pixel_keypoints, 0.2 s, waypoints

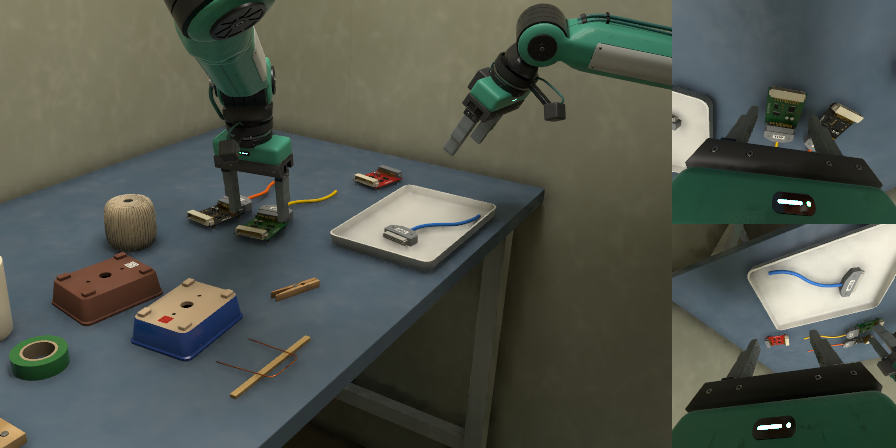R 210 -135 1184, -40 65 65, -64 30 -71, 74. L -121 -25 1150, 4 85 52, -92 -17 35, 74. Camera 493, 2 -91 -41

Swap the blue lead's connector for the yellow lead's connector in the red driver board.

R669288500 L415394508396489508448503508
